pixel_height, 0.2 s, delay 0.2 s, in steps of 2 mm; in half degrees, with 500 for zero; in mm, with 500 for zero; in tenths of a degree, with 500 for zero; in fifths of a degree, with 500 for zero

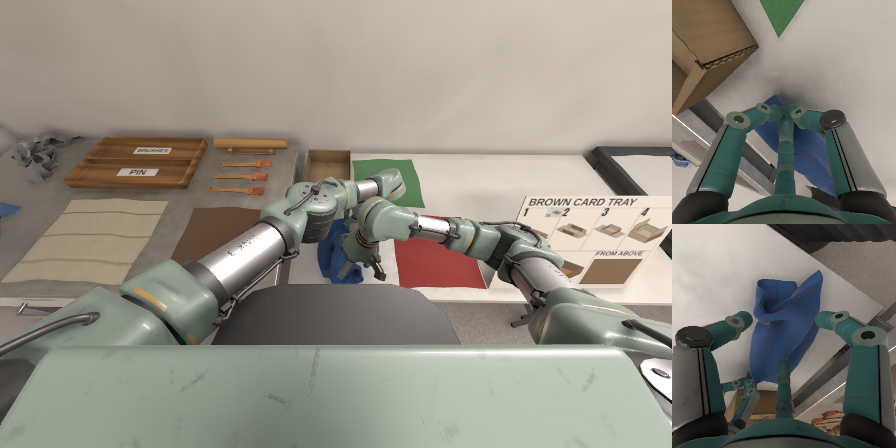R 44 621 266, -20 98 1, -98 -20 7, 80, tips 0 -48 147, 41 24 147, -42 24 147. L 43 664 445, -41 90 13, 90 42 -7, 0, tips 0 8 145, 6 -6 145, -6 0 142. Base. Head 0 57. Camera 1494, 0 84 54, 100 0 0

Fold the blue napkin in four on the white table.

R352254459500500493501t500500500i500500500m500501500 L347219415500500500527t500477484i472519473m526512478 B500500500
